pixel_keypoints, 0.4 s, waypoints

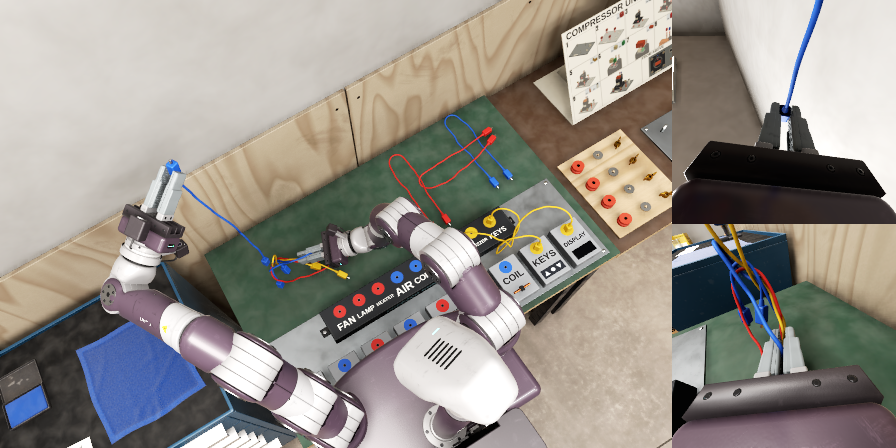R -91 93 1608, -89 28 35, -13 -91 40, 7. L -276 -81 977, 40 -91 -13, -86 -42 30, 15. Base. Camera 1554, -12 -39 -91

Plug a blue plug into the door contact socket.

R506532503468554504467545502 L310520497331420496341427501 B500500500
